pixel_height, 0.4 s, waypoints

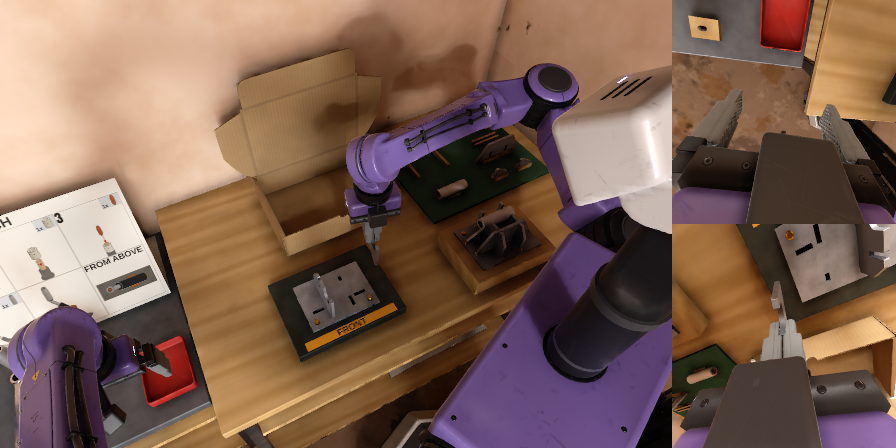R 42 724 536, 0 100 1, -98 0 -21, 5. L -350 695 238, -1 99 14, 92 -5 38, 94. Base. Camera 860, -3 79 61, 100 4 0

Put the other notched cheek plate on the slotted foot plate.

R345269105499474501495 L132379165500499500500 B500500500
